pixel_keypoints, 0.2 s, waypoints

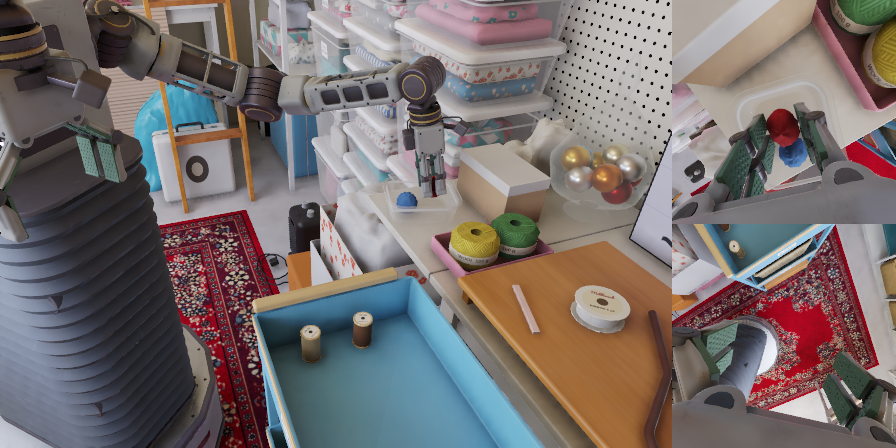R -284 -22 525, 0 83 56, -42 51 -75, 112. L 207 -90 1107, 18 81 56, 4 56 -83, 37. Camera 620, 0 -83 -56

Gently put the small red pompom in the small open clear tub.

R186298500274425500168517499 L588376512595458514591440509
